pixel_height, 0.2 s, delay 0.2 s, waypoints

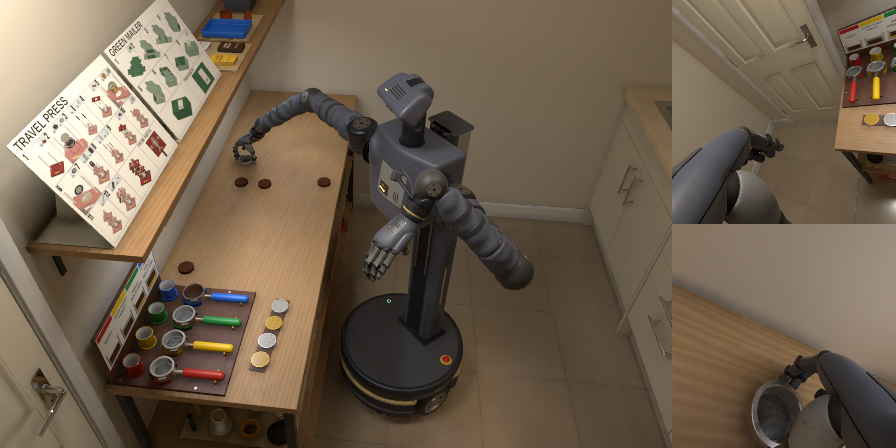R -417 1416 2053, 0 100 0, -89 0 45, 74, tips 15 1 125, 23 90 125, 7 91 126, -10 40 66, -21 39 60. L 114 956 946, 0 100 0, 83 0 56, 96, tips 15 12 123, 21 -106 124, 4 -106 125, -13 -107 122, -28 -104 102. Base. Camera 1440, -1 66 75, 100 1 0

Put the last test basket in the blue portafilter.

R245158024500500500488t500504500i500492500m500491500r500500500l499500500 L385260484 B500500500
